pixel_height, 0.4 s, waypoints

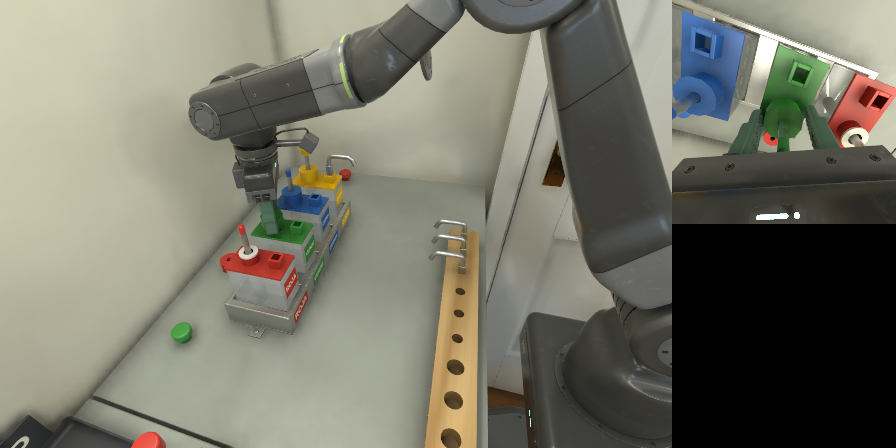R -144 374 519, 0 100 0, 9 0 -100, 49. Base. Camera 516, -4 61 79, 100 7 0

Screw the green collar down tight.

R271217142500398500500 B500500500
